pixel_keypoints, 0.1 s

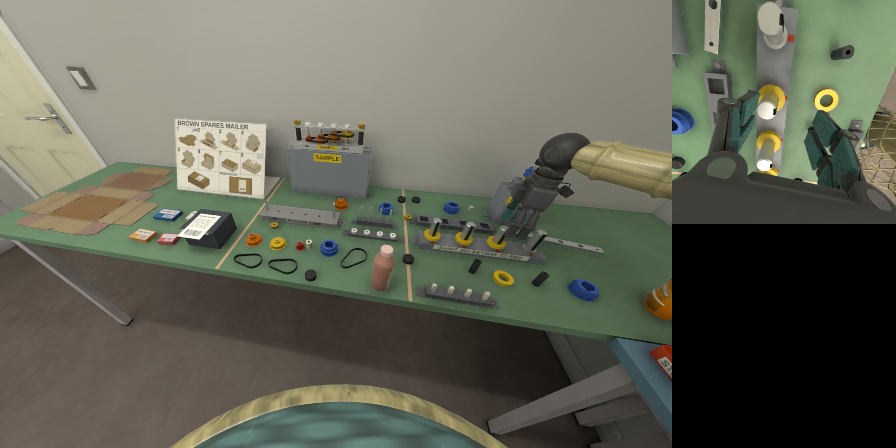R 542 4 683, 0 76 65, -37 61 -70, 71. Base. Camera 1455, 0 -76 -65

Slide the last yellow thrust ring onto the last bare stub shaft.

R704462456677499463683528459 B500500500
